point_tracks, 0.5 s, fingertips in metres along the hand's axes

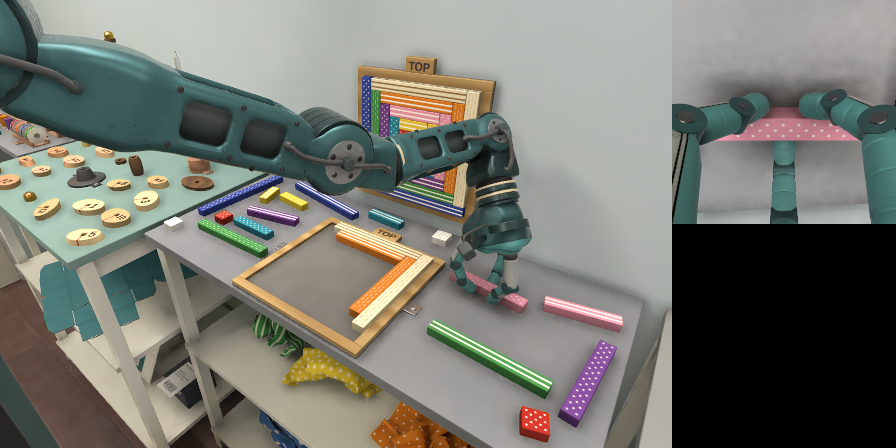R 248 105 692, 3 85 52, -26 -49 83, 28, tips 0 -22 152, 19 11 152, -20 12 153. Base. Camera 472, -3 -86 -52
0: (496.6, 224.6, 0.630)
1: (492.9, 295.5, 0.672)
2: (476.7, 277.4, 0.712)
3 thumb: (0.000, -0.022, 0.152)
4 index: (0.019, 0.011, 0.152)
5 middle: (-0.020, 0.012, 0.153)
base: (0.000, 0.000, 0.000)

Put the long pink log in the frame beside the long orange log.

0: (490.1, 202.2, 0.614)
1: (484.9, 273.2, 0.663)
2: (471.7, 262.1, 0.689)
3 thumb: (0.000, -0.017, 0.150)
4 index: (0.012, 0.008, 0.149)
5 middle: (-0.009, 0.006, 0.148)
